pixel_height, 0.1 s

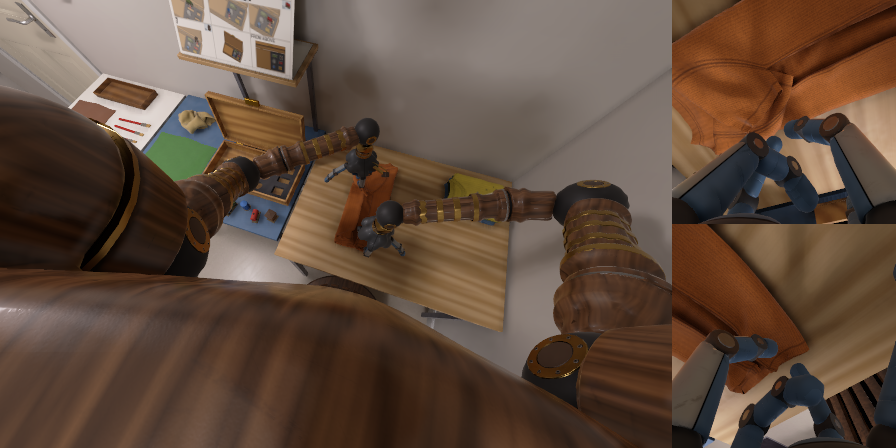R 132 880 257, -9 100 -1, -32 -4 -95, 29, tips 0 -24 176, 140 0 161, 0 25 179, 26 0 113. L 101 847 536, 1 100 0, 7 0 -100, 11, tips 0 14 176, -26 0 114, 0 -17 179, -141 0 161. Base. Head 18 69. Camera 933, 0 93 36, 100 0 0

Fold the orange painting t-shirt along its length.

R368242051500500500501t500500500i500500500m500500500r500500501 L358179088500502500500t500501501i500500500m500500500r500500500 B500500500 E500500
